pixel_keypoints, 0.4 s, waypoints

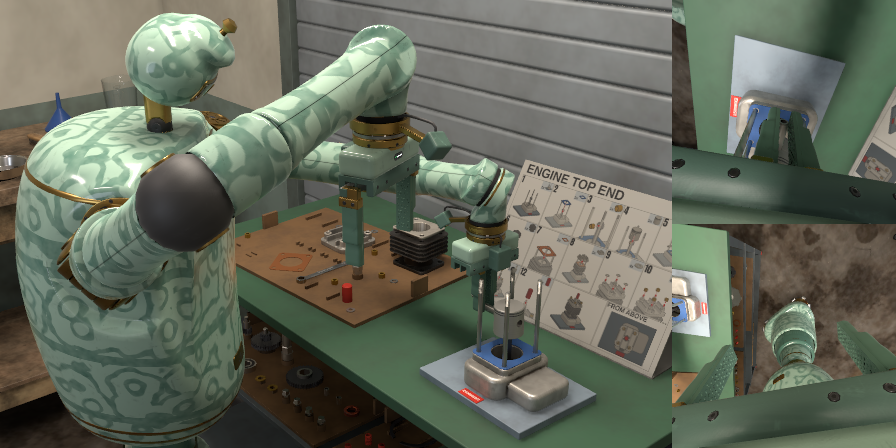R 54 16 1058, 3 93 38, -54 33 -77, 110. L 251 133 1488, 3 93 37, 82 -24 52, 11. Base. Camera 833, -3 -93 -38

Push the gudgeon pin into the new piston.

R543376500 L653521494654616492645621496 B500500500
